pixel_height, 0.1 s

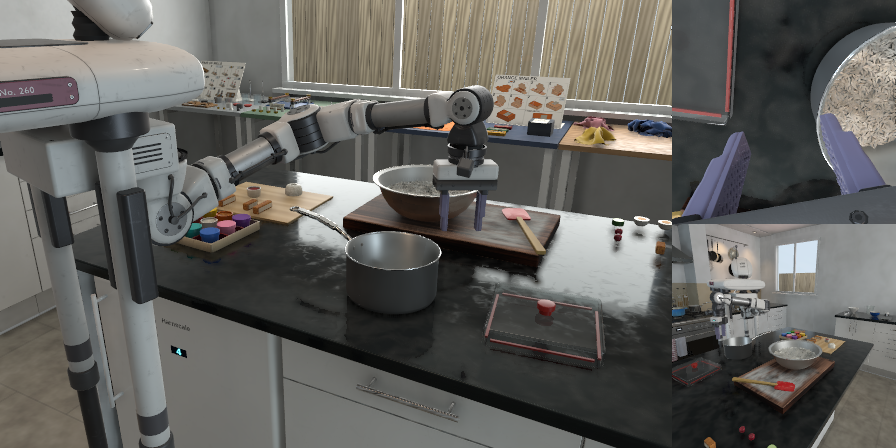R 238 381 999, 0 100 -1, -100 0 1, 54. Base. Camera 557, 0 36 93, 100 0 0

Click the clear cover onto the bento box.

R460223176500500500500 B504484493
